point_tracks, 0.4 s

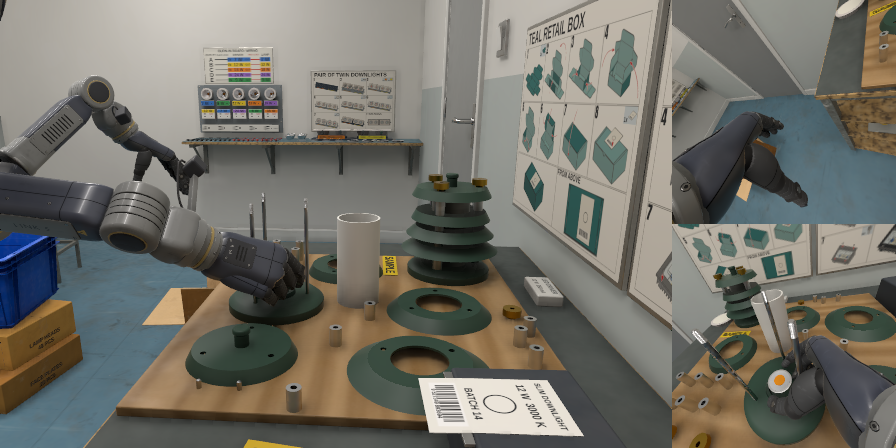R -88 85 755, 17 48 86, 97 6 -23, 32, tips 15 13 124, 15 77 125, 6 43 73, -10 40 64, -22 39 58. L -384 -69 1098, 0 97 24, -79 15 -60, 96, tips 15 12 123, 21 -106 124, 4 -106 125, -13 -107 122, -28 -104 102. Base. Camera 321, 0 -97 -25
0: (250.7, 244.1, 0.652)
1: (260.0, 278.1, 0.761)
2: (292.7, 280.9, 0.749)
3: (0.015, 0.013, 0.124)
4: (0.015, 0.077, 0.125)
5: (0.006, 0.043, 0.073)
6: (-0.010, 0.040, 0.064)
7: (-0.022, 0.039, 0.058)
10: (154.5, 136.0, 1.069)
11: (132.0, 194.7, 1.063)
12: (184.9, 188.6, 1.133)
13: (0.015, 0.012, 0.123)
14: (0.021, -0.106, 0.124)
15: (0.004, -0.106, 0.125)
16: (-0.013, -0.107, 0.122)
17: (-0.028, -0.104, 0.102)
base: (0.000, 0.000, 0.000)

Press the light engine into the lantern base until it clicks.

0: (248.9, 202.0, 0.638)
1: (258.9, 243.0, 0.747)
2: (290.9, 245.2, 0.736)
3: (0.015, 0.016, 0.124)
5: (0.006, 0.043, 0.074)
6: (-0.010, 0.040, 0.066)
7: (-0.021, 0.039, 0.060)
10: (154.5, 136.0, 1.069)
11: (132.1, 194.7, 1.064)
12: (185.0, 188.6, 1.133)
